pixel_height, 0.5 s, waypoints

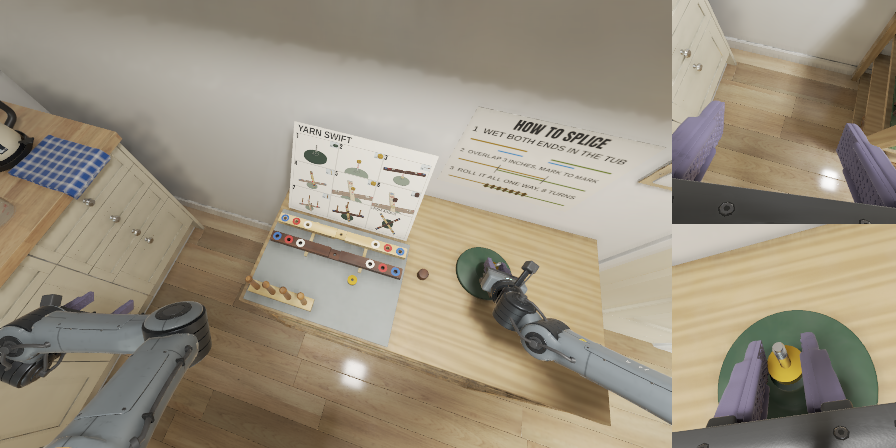R 466 808 245, 29 64 71, 93 0 -38, 29. L -593 761 132, 3 74 67, 97 13 -18, 94. Camera 888, 0 90 43, 100 0 0

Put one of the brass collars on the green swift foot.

R492266070500500500473 L108301127
